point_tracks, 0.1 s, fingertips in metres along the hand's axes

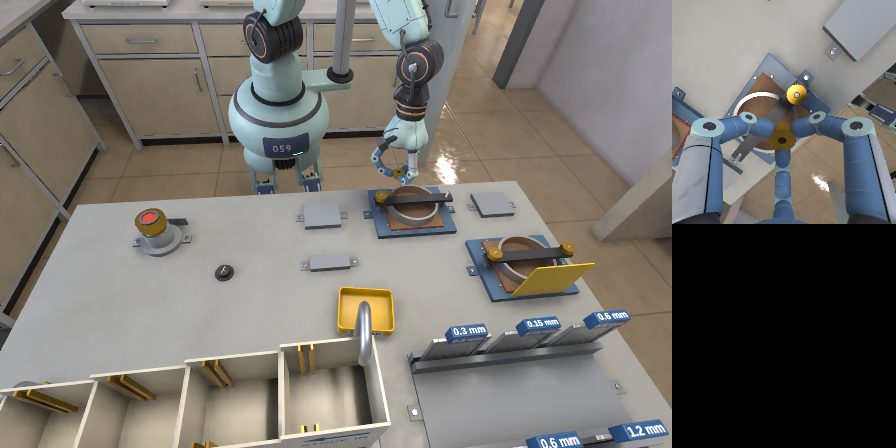R 145 -111 779, -5 76 65, -30 -63 72, 21, tips 0 -20 131, 16 8 131, -17 8 131. Base. Camera 1457, 4 -64 -76
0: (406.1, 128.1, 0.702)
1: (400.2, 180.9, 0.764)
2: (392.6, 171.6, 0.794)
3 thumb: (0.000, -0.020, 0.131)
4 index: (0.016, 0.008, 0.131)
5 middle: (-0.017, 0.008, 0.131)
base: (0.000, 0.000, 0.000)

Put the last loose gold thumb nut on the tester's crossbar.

0: (432.4, 131.8, 0.699)
1: (424.0, 179.8, 0.778)
2: (416.4, 173.7, 0.794)
3 thumb: (0.000, -0.013, 0.127)
4 index: (0.008, 0.002, 0.125)
5 middle: (-0.008, 0.002, 0.125)
